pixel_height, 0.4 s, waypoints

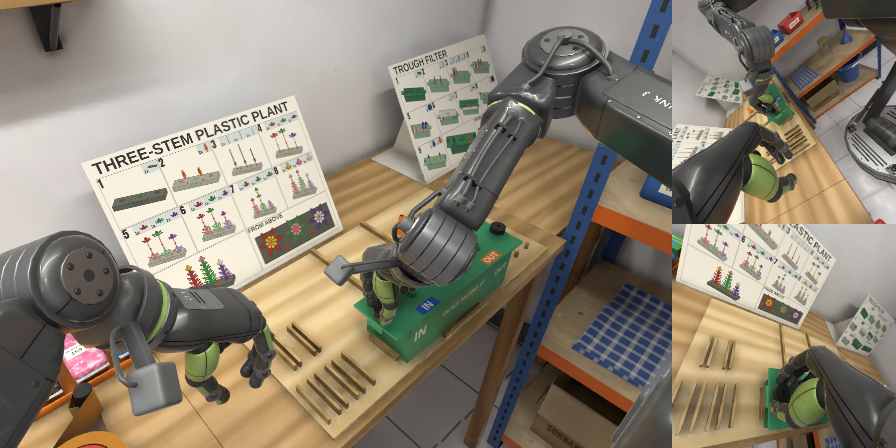R 64 498 468, 0 100 1, -27 -1 96, 24, tips 14 25 125, 22 64 125, 3 65 126, -13 57 122, -28 59 109. L -102 413 284, 1 100 0, -73 0 -68, 20, tips 15 -30 124, 24 -64 126, 6 -65 126, -10 -40 66, -21 -39 60. Base. Camera 614, 0 60 80, 100 0 0

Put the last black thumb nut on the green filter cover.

R381305118499393499512t501496500i499507500m501507499r500514500l500514500 L236381201500500500499t500500500i500501500m500500500r500500500l500500500 B500500500
